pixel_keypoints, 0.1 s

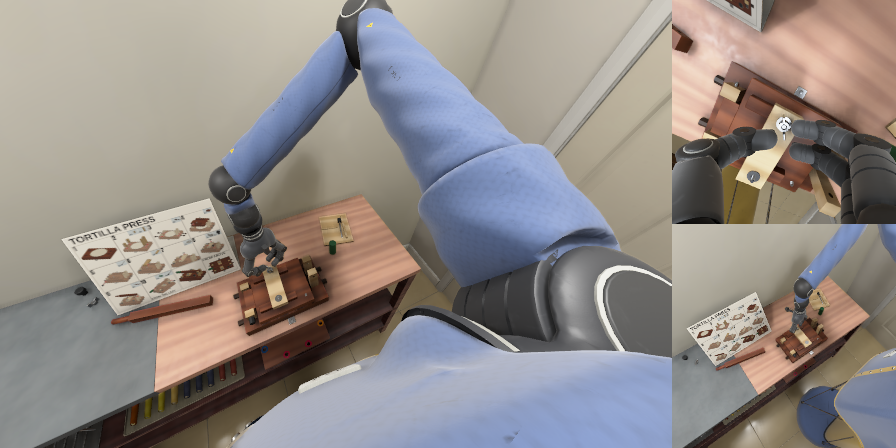R -238 146 786, 1 66 75, 65 -58 50, 14, tips 0 -19 159, 15 18 160, -15 18 160. Base. Head -30 49. Camera 1702, 0 -66 -75

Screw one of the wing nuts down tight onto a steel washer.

R423533506427568501437556510t500499500i500500500m500500500 B500500500
